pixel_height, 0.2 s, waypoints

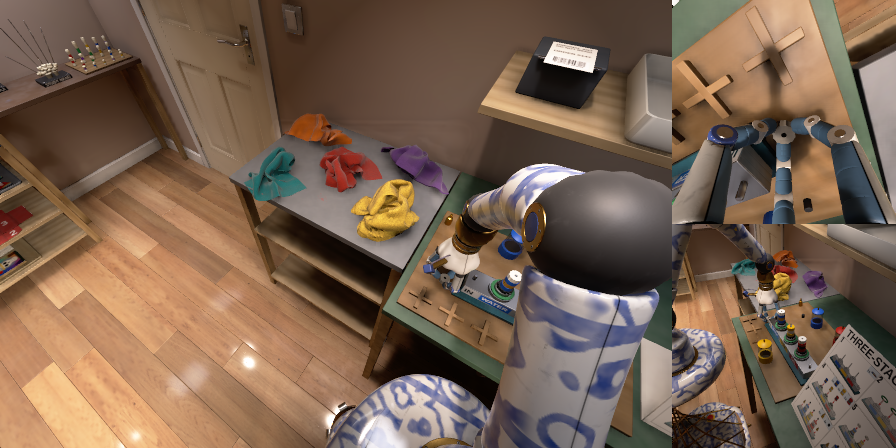R 278 658 353, 0 100 0, 4 0 100, 21, tips 0 -18 146, 16 9 145, -16 9 146. Base. Camera 683, 0 78 63, 100 0 0

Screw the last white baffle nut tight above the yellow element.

R446274036500499500486t500509496i488494494m512493494 B500500500
